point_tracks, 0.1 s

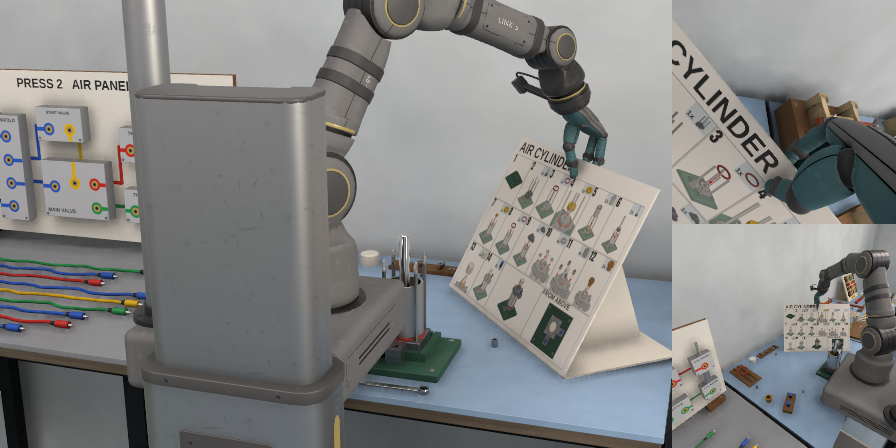R 389 -83 1579, -14 97 21, 92 5 39, 0, tips 13 33 103, 18 42 104, 3 41 105. Base. Camera 1414, -2 -96 -27
0: (592.0, 97.3, 1.554)
1: (572.1, 171.1, 1.575)
2: (582.3, 172.0, 1.583)
3: (0.013, 0.033, 0.103)
4: (0.018, 0.042, 0.104)
5: (0.003, 0.041, 0.105)
base: (0.000, 0.000, 0.000)

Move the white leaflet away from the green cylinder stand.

0: (594.6, 99.5, 1.557)
1: (575.0, 173.2, 1.578)
2: (585.2, 174.0, 1.586)
3: (0.016, 0.065, 0.084)
4: (0.016, 0.022, 0.092)
5: (0.005, 0.027, 0.095)
